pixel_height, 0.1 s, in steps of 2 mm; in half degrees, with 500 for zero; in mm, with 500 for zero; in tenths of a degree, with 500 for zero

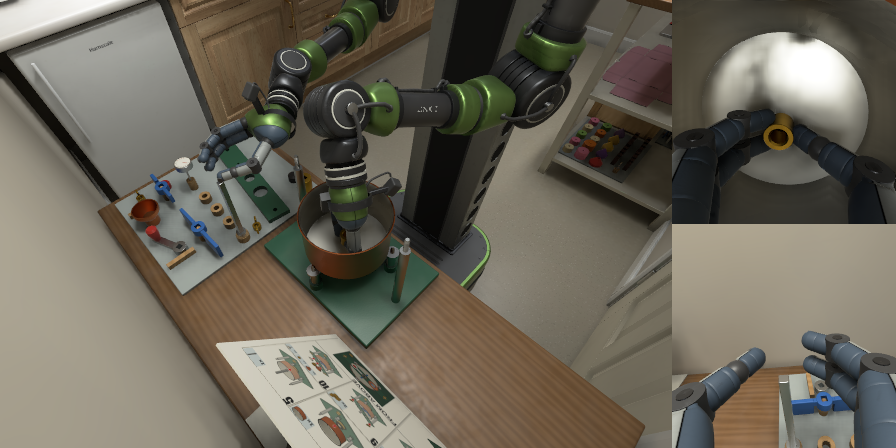R -217 421 445, -72 17 -68, -69 0 73, 31, tips 0 -24 145, 12 23 147, -12 23 147. L -3 532 372, -3 100 9, 23 9 -97, 12, tips 0 14 143, 12 -16 145, -12 -16 145. Base. Camera 1429, -3 80 60, 100 4 0

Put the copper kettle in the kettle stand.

R222177491501499501499t500500500i500501499m500500500 L346236448500500500488t500499500i500501500m500501500 B500500500
